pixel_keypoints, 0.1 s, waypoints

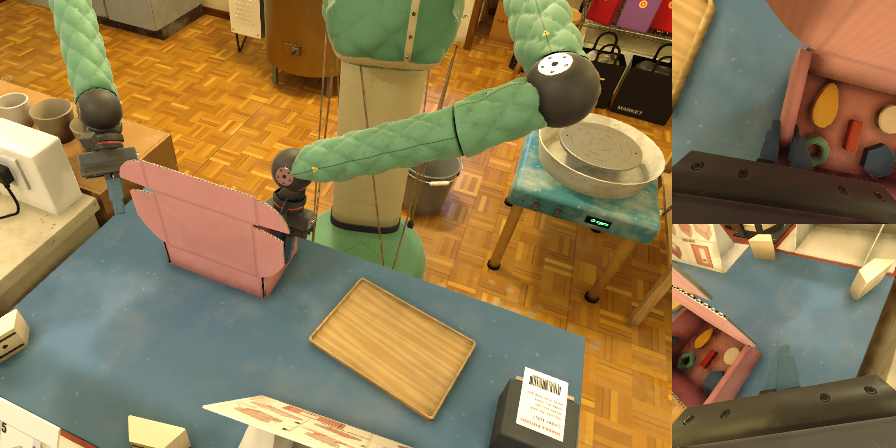R -454 -33 1055, 18 98 3, -95 18 -26, 0. L -118 70 1112, -15 86 49, -93 -30 23, 12. Camera 888, 5 -71 -71

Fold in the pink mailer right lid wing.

R278408491294492491284494491 L452480507442548505450552508
